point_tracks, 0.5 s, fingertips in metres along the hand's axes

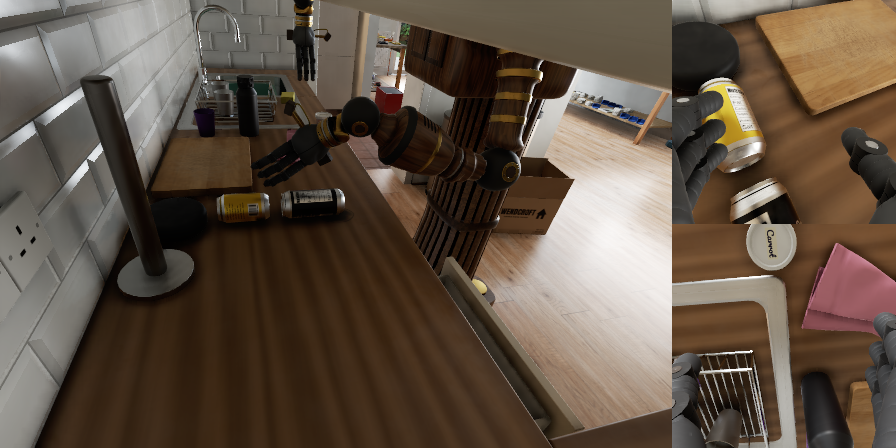R -119 -554 1236, -7 82 57, 23 57 -79, 126, tips 0 -75 145, 23 74 147, 0 74 147, -23 74 147. L -143 -142 781, -82 29 50, 26 -59 76, 90, tips 0 55 145, 23 -53 147, 0 -53 147, -23 -53 147. Camera 1374, 7 -82 -57
0: (302.6, 33.0, 1.167)
1: (299.3, 66.4, 1.294)
2: (305.4, 75.1, 1.178)
3 thumb: (0.000, -0.075, 0.145)
4 index: (0.023, 0.074, 0.147)
5 middle: (0.000, 0.074, 0.147)
6 ring: (-0.023, 0.074, 0.147)
10: (314.0, 139.9, 0.721)
11: (282.1, 151.0, 0.823)
12: (262.8, 172.6, 0.739)
13 thumb: (0.000, 0.055, 0.145)
14 index: (0.023, -0.053, 0.147)
15 middle: (0.000, -0.053, 0.147)
16 ring: (-0.023, -0.053, 0.147)

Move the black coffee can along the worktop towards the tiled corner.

0: (302.5, 33.0, 1.168)
1: (299.2, 66.5, 1.294)
2: (305.4, 75.1, 1.178)
10: (341.1, 142.7, 0.764)
11: (299.6, 162.1, 0.843)
12: (300.0, 184.5, 0.754)
13 thumb: (0.000, 0.056, 0.145)
14 index: (0.023, -0.054, 0.147)
15 middle: (0.000, -0.054, 0.147)
16 ring: (-0.023, -0.054, 0.147)
